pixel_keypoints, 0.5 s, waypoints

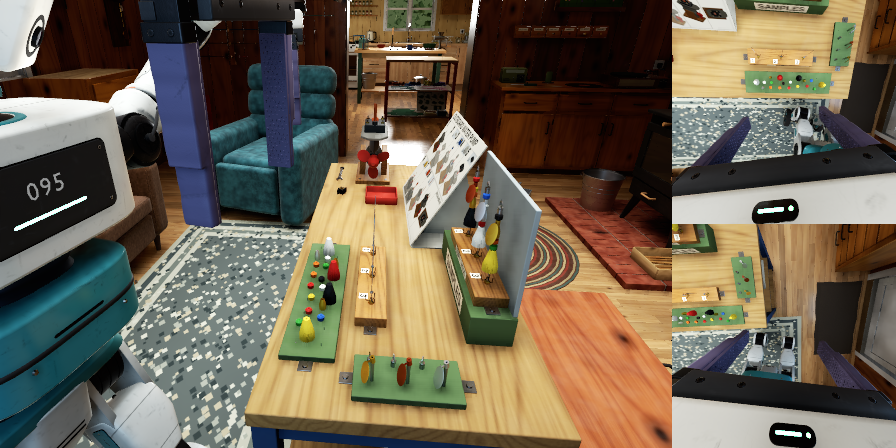R -74 -40 357, 0 90 43, -29 42 -86, 128. L -77 -205 785, 3 93 36, 7 36 -93, 128. Base. Camera 1318, 0 -90 -43

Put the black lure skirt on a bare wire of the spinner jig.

R396191500446392500362479500 L463297613475396606454385585
